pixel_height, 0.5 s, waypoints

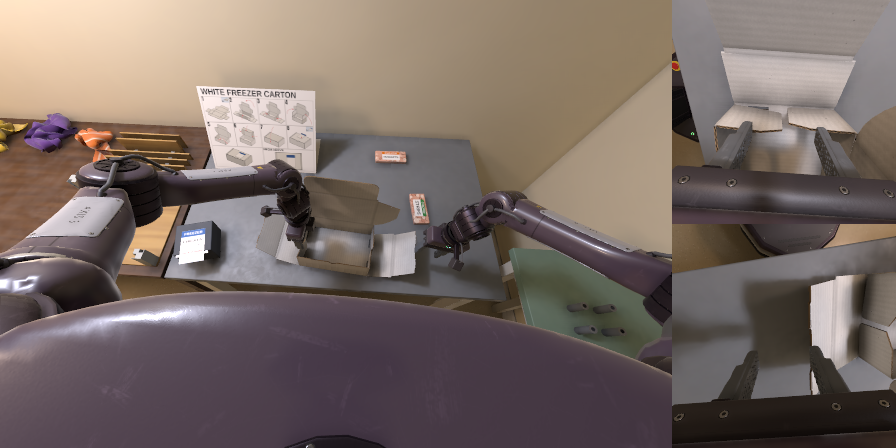R 281 735 280, -21 98 3, -97 -21 15, 55. L -109 750 342, 0 100 1, 19 -1 98, 68. Base. Camera 836, 0 89 45, 100 0 0

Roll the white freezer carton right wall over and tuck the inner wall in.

R395247092503501515500 L302236077499500499500 B500500500
